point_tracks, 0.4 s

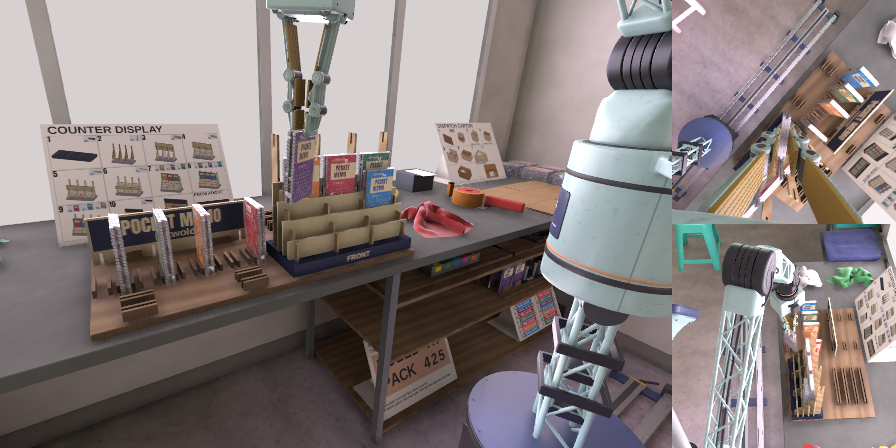R -56 -178 610, -10 92 37, -91 -23 34, 15. Base. Camera 354, 4 -94 -34
0: (307.9, 44.6, 0.565)
1: (312.0, 122.3, 0.604)
2: (294.4, 119.6, 0.615)
base: (0.000, 0.000, 0.000)

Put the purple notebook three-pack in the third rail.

0: (339.7, 52.9, 0.603)
1: (340.5, 125.5, 0.640)
2: (327.4, 122.7, 0.660)
